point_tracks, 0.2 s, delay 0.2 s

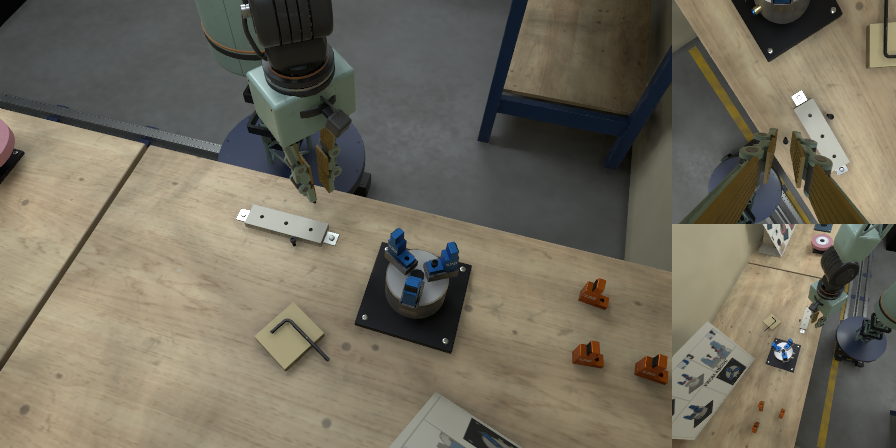R -31 -69 878, 6 52 85, -85 48 -23, 22. Camera 778, -6 -53 -85
0: (308.5, 132.7, 0.776)
1: (326.9, 175.3, 0.883)
2: (304.9, 187.1, 0.873)

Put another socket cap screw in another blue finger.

0: (307.6, 135.6, 0.783)
1: (325.9, 177.7, 0.890)
2: (304.0, 189.4, 0.880)
